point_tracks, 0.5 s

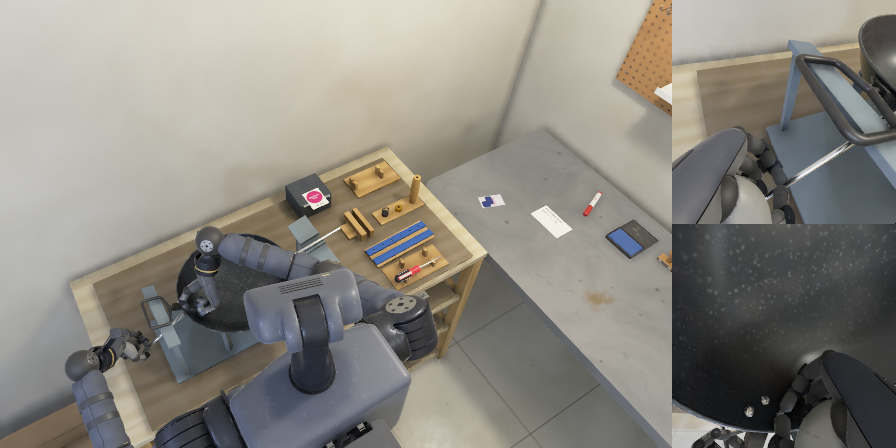R -393 233 1462, -71 70 5, 61 59 53, 0, tips 18 36 106, 19 55 108, 6 45 63, -10 43 56, -22 42 51. L -492 334 1476, 63 40 67, 41 56 -72, 0, tips 16 -42 105, 19 -56 107, 7 -45 63, -10 -43 56, -22 -41 51. Base. Camera 1478, 2 -62 -78
0: (217.5, 280.0, 1.456)
1: (182.5, 309.7, 1.457)
2: (188.2, 313.5, 1.467)
3: (0.018, 0.036, 0.106)
4: (0.019, 0.055, 0.108)
5: (0.006, 0.045, 0.063)
6: (-0.010, 0.043, 0.056)
7: (-0.022, 0.042, 0.051)
10: (108.9, 337.0, 1.396)
11: (150.2, 351.7, 1.469)
12: (148.9, 346.2, 1.484)
13: (0.016, -0.042, 0.105)
14: (0.019, -0.056, 0.107)
15: (0.007, -0.045, 0.063)
16: (-0.010, -0.043, 0.056)
17: (-0.022, -0.041, 0.051)
base: (0.000, 0.000, 0.000)

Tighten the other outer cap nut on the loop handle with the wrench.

0: (217.1, 280.4, 1.457)
1: (182.0, 310.1, 1.457)
2: (187.8, 314.0, 1.468)
3: (0.018, 0.039, 0.105)
4: (0.019, 0.051, 0.106)
6: (-0.010, 0.043, 0.055)
7: (-0.021, 0.041, 0.052)
10: (108.6, 335.8, 1.400)
11: (150.1, 351.7, 1.469)
12: (149.0, 346.2, 1.484)
13: (0.020, -0.063, 0.089)
14: (0.027, -0.026, 0.076)
16: (-0.011, -0.042, 0.056)
17: (-0.021, -0.041, 0.052)
